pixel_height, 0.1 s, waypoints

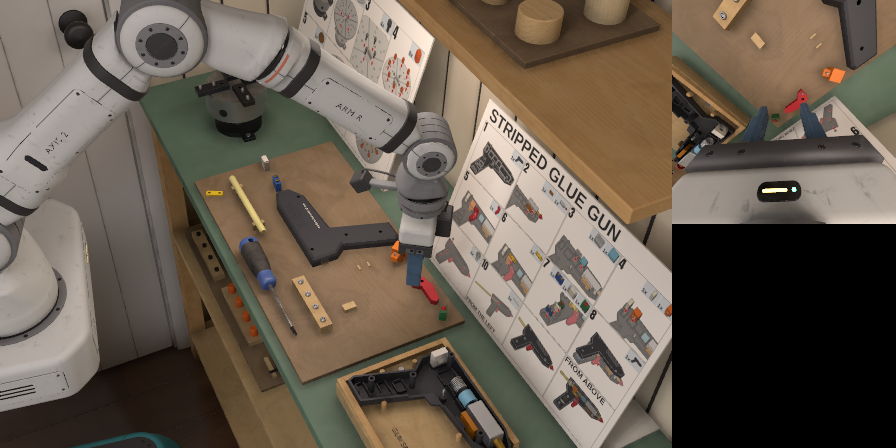R 119 944 893, 0 100 0, 18 0 98, 46. Base. Camera 1035, 0 69 72, 100 0 0

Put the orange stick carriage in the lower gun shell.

R402233067501545500500 B499500500
